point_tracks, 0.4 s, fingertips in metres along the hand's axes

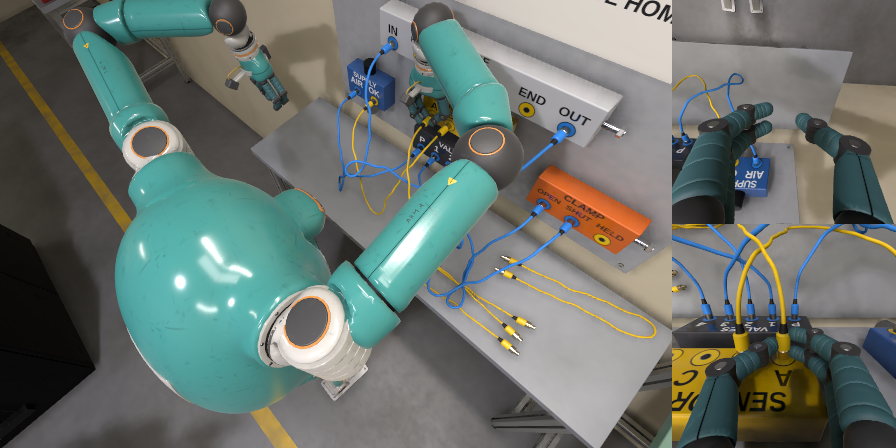R 215 -248 843, 18 44 88, -71 -55 43, 8, tips 0 -14 145, 12 13 146, -12 11 146. L -159 -318 917, 23 40 89, -68 -59 44, 25, tips 0 22 145, 12 -20 146, -12 -21 146. Base. Camera 1675, -13 -49 -86
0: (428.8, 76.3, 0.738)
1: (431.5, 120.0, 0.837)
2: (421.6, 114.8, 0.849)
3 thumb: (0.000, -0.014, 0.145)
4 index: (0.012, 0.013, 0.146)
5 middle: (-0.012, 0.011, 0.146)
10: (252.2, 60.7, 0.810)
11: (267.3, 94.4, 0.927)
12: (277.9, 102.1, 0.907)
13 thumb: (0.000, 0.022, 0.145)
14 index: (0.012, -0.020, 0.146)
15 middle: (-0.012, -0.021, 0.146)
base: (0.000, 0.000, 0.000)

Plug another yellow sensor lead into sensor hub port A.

0: (431.1, 75.9, 0.741)
1: (432.1, 118.5, 0.842)
2: (425.2, 114.8, 0.850)
3 thumb: (0.000, 0.019, 0.124)
4 index: (0.012, -0.014, 0.131)
5 middle: (-0.012, -0.015, 0.131)
10: (254.3, 59.8, 0.814)
11: (269.0, 93.6, 0.930)
12: (279.6, 101.3, 0.910)
13 thumb: (0.000, 0.021, 0.145)
base: (0.001, 0.000, 0.000)
